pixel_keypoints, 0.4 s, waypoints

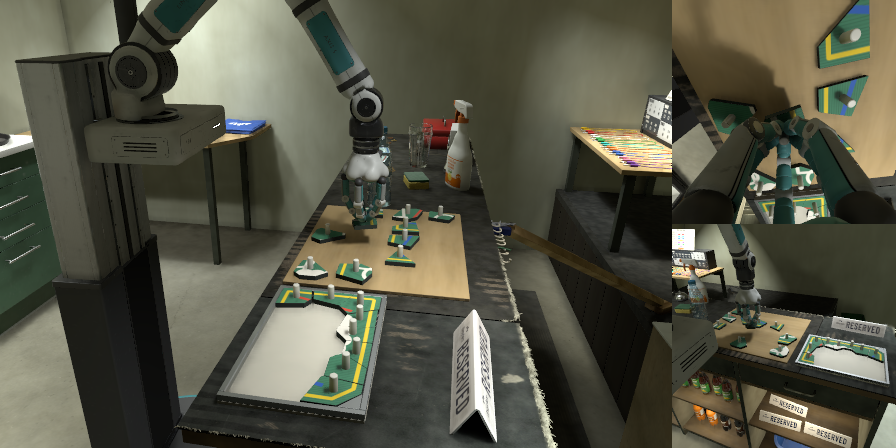R 66 -24 1183, 0 93 38, 26 36 -89, 7, tips 0 -11 147, 11 -3 147, 7 9 147, -7 10 147, -11 -4 147. Base. Camera 505, 0 -93 -38

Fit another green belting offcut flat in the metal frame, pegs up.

R518408447514484445521488454t500509495i487504492m491488491r508489492l514505492
